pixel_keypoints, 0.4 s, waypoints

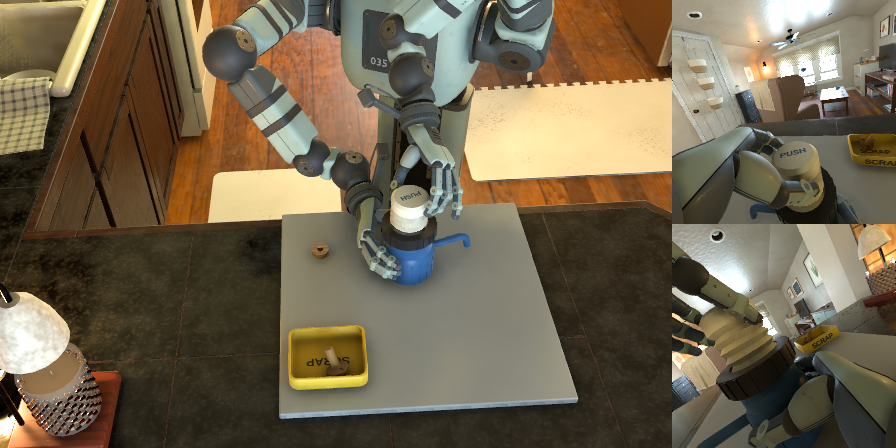R 115 40 1153, 81 49 -31, -57 57 -60, 73, tips 11 -4 105, 17 83 105, 3 81 107, -11 82 103. L 116 -34 1094, -32 93 18, -66 -36 66, 48, tips 23 -10 105, 18 -73 105, 3 -68 106, -12 -102 97. Base. Camera 1799, -3 -72 -69

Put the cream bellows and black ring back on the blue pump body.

R509482500584515496558559504t502528501i498485502m502486499r501494501 L602354501553452509599484494t493518499i500489498m500484501r500501501 B500500500
